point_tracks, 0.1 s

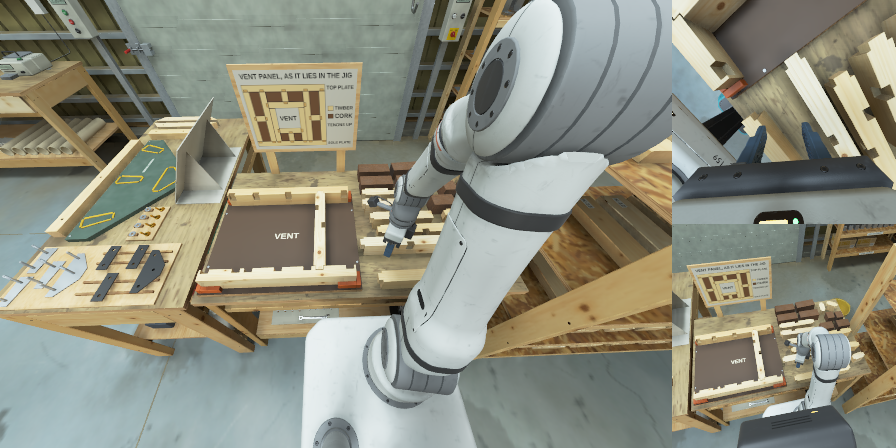R 170 69 695, -4 65 76, 45 -66 59, 50. Base. Head -2 52. Camera 718, 0 -62 -79
0: (399.6, 219.5, 0.604)
1: (386.1, 253.6, 0.674)
2: (393.1, 237.3, 0.715)
base: (0.000, 0.000, 0.000)
head: (-0.037, 0.907)

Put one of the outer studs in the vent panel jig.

0: (419.7, 226.7, 0.592)
1: (406.8, 262.0, 0.659)
2: (407.5, 243.6, 0.704)
head: (-0.036, 0.905)
